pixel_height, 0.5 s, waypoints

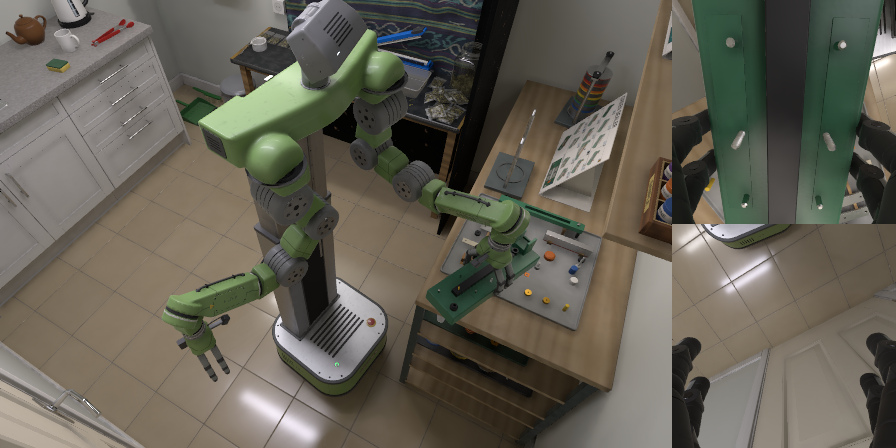R -401 1198 486, 0 100 0, 55 0 -84, 126, tips 18 -74 147, 18 74 147, -18 74 147, -18 -74 147. L 397 1117 681, 0 100 0, -56 0 83, 103, tips 18 59 148, 18 -59 147, -18 -59 147, -18 59 147. Base. Camera 1341, -3 79 62, 100 4 0

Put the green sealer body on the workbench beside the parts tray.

R209351143500500500500r500500500 L488286159500563499485t500450493i500575477m500575477r500425477
